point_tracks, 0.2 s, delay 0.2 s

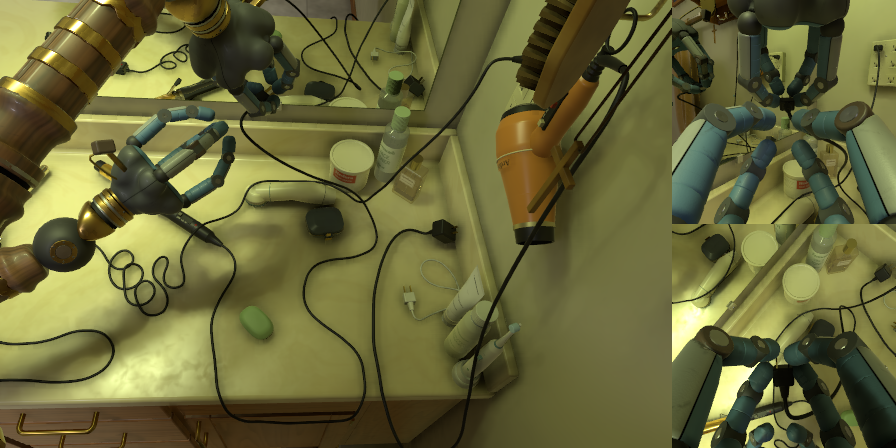R -108 -222 781, 29 23 93, -2 97 -24, 20, tips 0 -19 175, 13 0 172, 5 20 176, -23 -5 176. L -195 -149 767, 74 -64 21, 39 15 -91, 30, tips 0 25 179, 25 0 179, 0 -25 179, -25 0 179. Base. Camera 852, 10 -56 -82
0: (233.4, 45.4, 0.670)
1: (269.7, 76.9, 0.786)
2: (268.5, 98.8, 0.777)
3: (0.000, -0.019, 0.175)
4: (0.013, 0.000, 0.172)
5: (0.005, 0.020, 0.176)
6: (-0.023, -0.005, 0.176)
10: (153.2, 176.5, 0.742)
11: (216.7, 129.9, 0.744)
12: (211.8, 130.7, 0.790)
13: (0.000, 0.025, 0.179)
14: (0.025, 0.000, 0.179)
15: (0.000, -0.025, 0.179)
16: (-0.025, 0.000, 0.179)
base: (0.000, 0.000, 0.000)

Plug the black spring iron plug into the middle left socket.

0: (232.4, 44.8, 0.670)
1: (268.8, 80.5, 0.784)
2: (268.1, 94.1, 0.778)
4: (0.013, 0.000, 0.173)
5: (0.000, 0.013, 0.173)
6: (-0.016, 0.000, 0.173)
10: (157.2, 178.5, 0.743)
11: (220.0, 131.2, 0.745)
12: (214.7, 131.8, 0.791)
13: (0.000, 0.024, 0.179)
15: (0.000, -0.024, 0.179)
